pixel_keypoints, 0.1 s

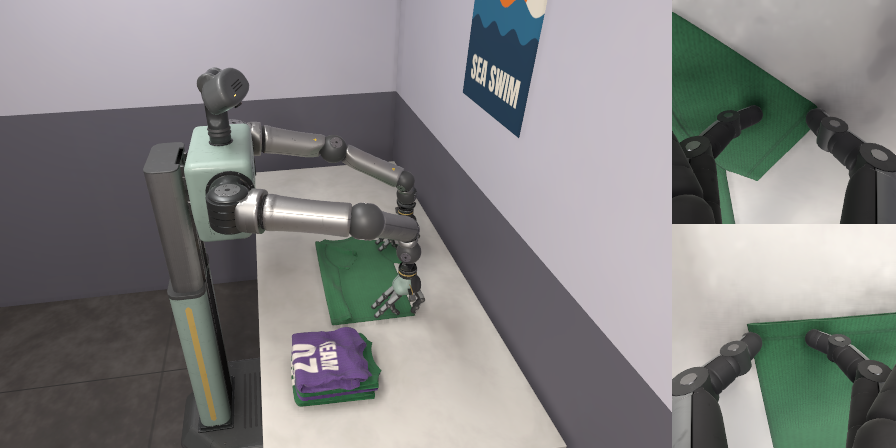R 232 288 1619, 2 87 50, -99 9 -11, 36, tips 0 -28 145, 23 103 129, 0 26 146, -23 103 129. L 270 85 1935, 2 84 54, 99 -10 12, 36, tips 0 28 145, 23 -102 130, 0 -26 146, -23 -101 131. Base. Camera 1939, -1 -84 -54

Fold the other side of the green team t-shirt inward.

R569584501574626500561629501t500504499i500498502m500494499r500498501 L567493501571530500560532501t500495499i500501501m500506499r500499499 B500500500
